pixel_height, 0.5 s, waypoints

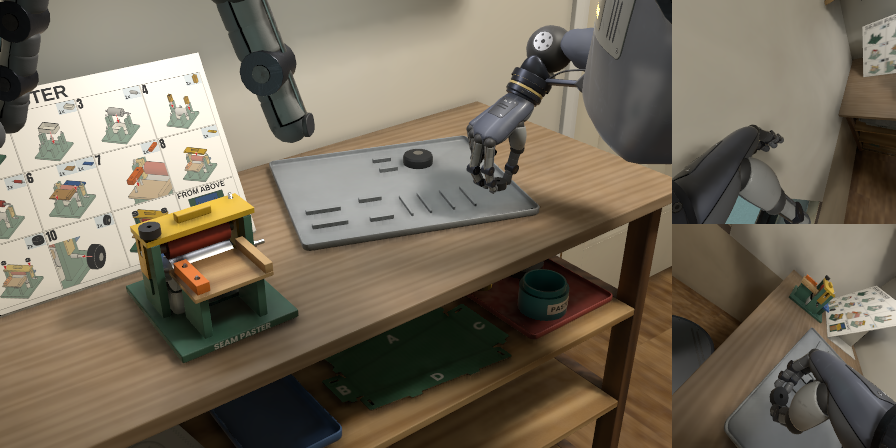R 240 558 1139, 0 100 0, -87 0 -49, 21, tips 14 26 125, 24 61 126, 6 61 125, -10 40 61, -21 40 55. L -81 104 286, 0 100 0, 99 0 -12, 96, tips 15 12 123, 21 -106 124, 4 -106 125, -13 -107 122, -28 -104 102. Base. Camera 619, -2 48 88, 100 4 0

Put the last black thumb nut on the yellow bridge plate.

R436172098499489500485t501509498i499494498m500498499r500501496l500501498 L136110514 B500500500
